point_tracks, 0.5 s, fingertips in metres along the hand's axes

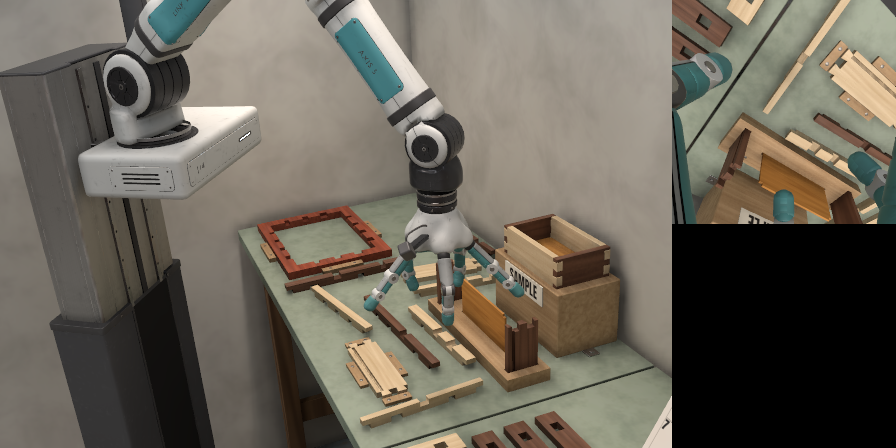R 164 111 1177, 9 92 38, -4 -38 92, 109, tips 0 -67 147, 113 -37 129, 36 49 147, -36 49 147, -113 -37 129. Camera 787, -10 -92 -39
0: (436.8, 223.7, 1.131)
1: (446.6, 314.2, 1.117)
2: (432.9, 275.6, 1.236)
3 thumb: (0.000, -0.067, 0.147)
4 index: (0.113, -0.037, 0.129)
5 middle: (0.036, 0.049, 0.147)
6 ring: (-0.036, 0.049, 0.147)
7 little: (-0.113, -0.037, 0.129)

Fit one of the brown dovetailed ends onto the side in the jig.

0: (500.1, 209.0, 1.173)
1: (513.5, 289.4, 1.179)
2: (488.6, 265.9, 1.260)
3 thumb: (0.000, -0.050, 0.147)
5 middle: (0.022, 0.031, 0.147)
6 ring: (-0.022, 0.031, 0.147)
